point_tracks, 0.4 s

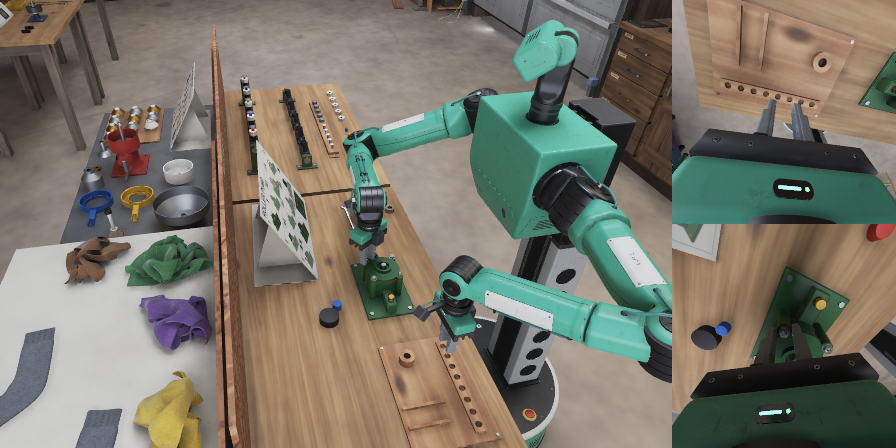R 91 99 1462, 0 79 62, 69 -44 57, 24. L 257 272 1150, 0 78 62, -27 -60 75, 24. Base. Camera 1083, 1 -78 -62
0: (368.0, 224.6, 1.387)
1: (361.1, 260.3, 1.449)
2: (371.0, 253.1, 1.474)
10: (454.3, 305.6, 1.076)
11: (442.3, 333.6, 1.167)
12: (450.7, 348.5, 1.134)
base: (0.000, 0.000, 0.000)

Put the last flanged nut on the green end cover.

0: (368.2, 222.3, 1.383)
1: (361.3, 258.3, 1.445)
2: (371.3, 251.1, 1.470)
10: (454.2, 305.6, 1.076)
11: (442.3, 333.6, 1.167)
12: (450.6, 348.5, 1.134)
